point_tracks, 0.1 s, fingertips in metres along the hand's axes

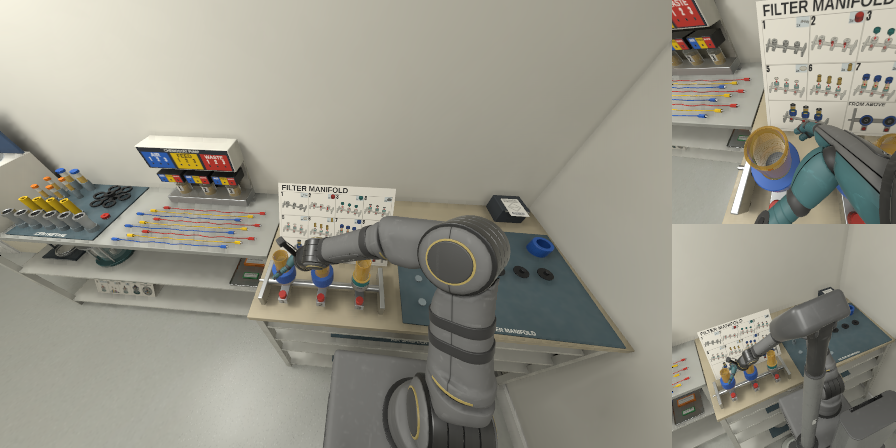R -159 134 692, -72 57 40, 28 -29 92, 81, tips 12 -31 89, 18 110 89, 3 111 91. Base. Camera 1550, 0 -69 -73
0: (309.9, 246.1, 0.644)
1: (275.1, 274.7, 0.646)
2: (291.0, 259.3, 0.738)
3 thumb: (0.012, -0.031, 0.089)
4 index: (0.018, 0.110, 0.089)
5 middle: (0.003, 0.111, 0.091)
base: (0.000, 0.000, 0.000)

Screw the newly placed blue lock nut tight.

0: (306.4, 240.1, 0.648)
1: (273.1, 271.8, 0.639)
2: (289.5, 260.0, 0.734)
4 index: (0.018, 0.110, 0.090)
